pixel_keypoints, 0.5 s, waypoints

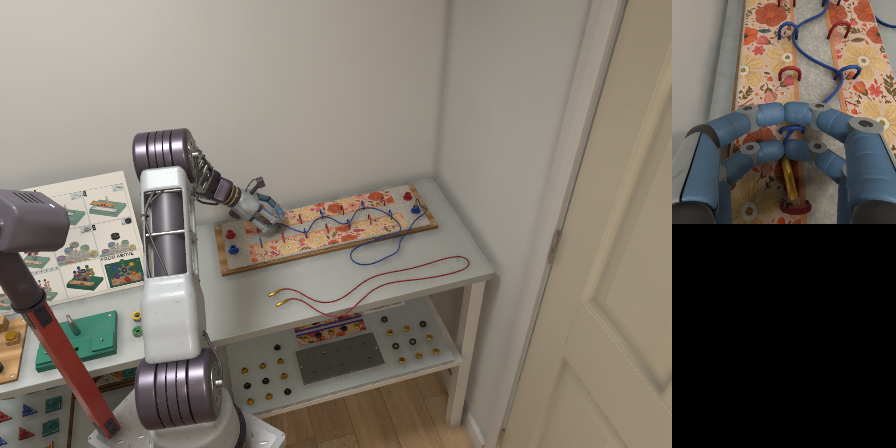R -162 -12 1606, 72 38 57, 26 62 -74, 0, tips 18 -5 133, 18 6 134, -18 7 132, -18 -8 132. Camera 1082, -5 -75 -66

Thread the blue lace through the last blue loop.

R407464490441487491442493491t500522478i500466466m500467469r500534469
